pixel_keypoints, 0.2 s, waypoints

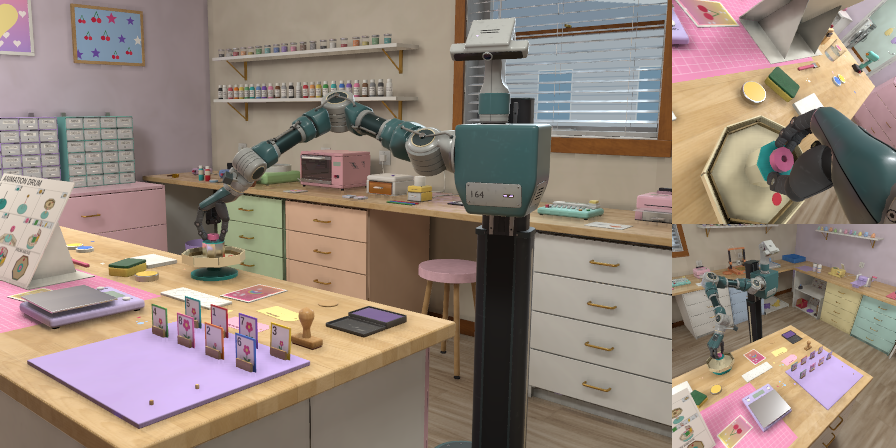R -336 31 1909, 0 99 16, -96 -4 26, 32, tips 15 23 125, 24 69 125, 7 70 125, -10 41 66, -22 39 60. Base. Camera 459, 0 -99 -16

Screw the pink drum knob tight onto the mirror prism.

R376451500385516501370515500t500505499i500497500m500496500r500500500l500500500 B500500500
